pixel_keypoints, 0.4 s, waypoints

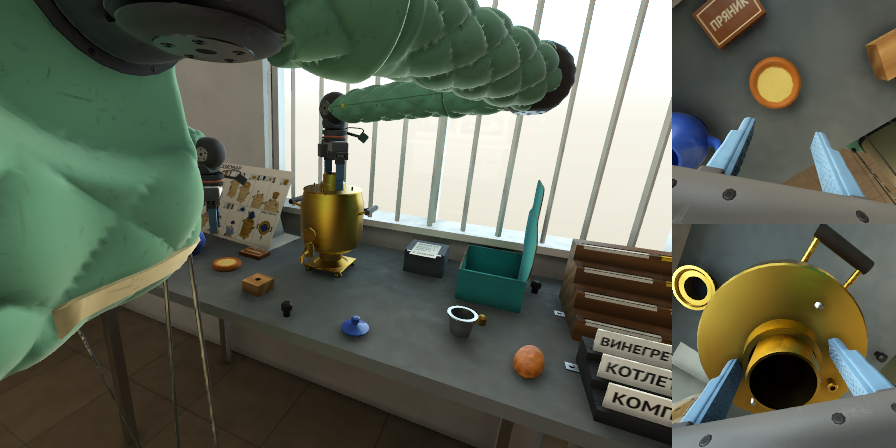R -8 -120 993, -3 96 28, 33 28 -90, 90. L -353 5 983, -2 96 28, 24 28 -93, 59. Base. Camera 437, 3 -96 -28

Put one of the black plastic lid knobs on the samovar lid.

R497368496491426496503435496 B500500500
